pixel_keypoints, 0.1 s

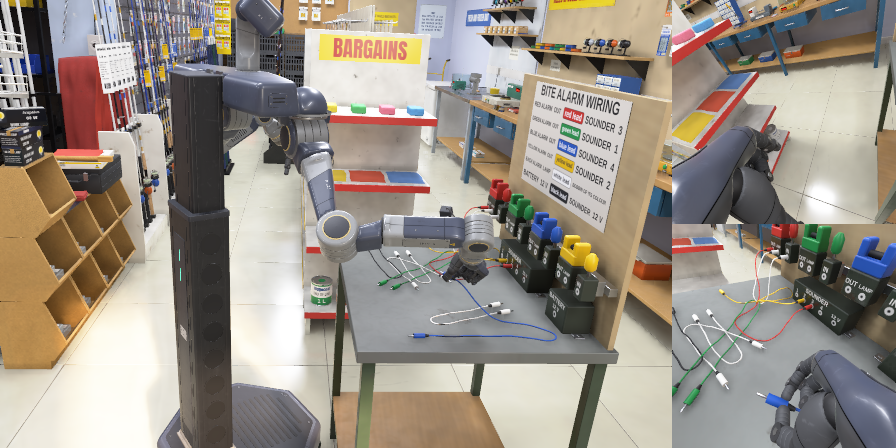R 286 140 1383, -44 69 57, 72 -11 69, 0, tips 17 36 106, 19 56 108, 7 46 62, -10 43 56, -22 42 50. L -133 -196 1981, 14 98 15, -71 20 -68, 72, tips 15 12 123, 15 -106 124, 6 -44 74, -10 -40 66, -21 -39 59. Base. Camera 661, 5 -94 -33

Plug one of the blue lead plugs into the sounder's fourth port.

R642529504615576511617575506t501509495i502490494m500500500r500500500l500500500 L457368500453420500472415500t500500500i500500500m500500500r500500500l499500500 B500500500
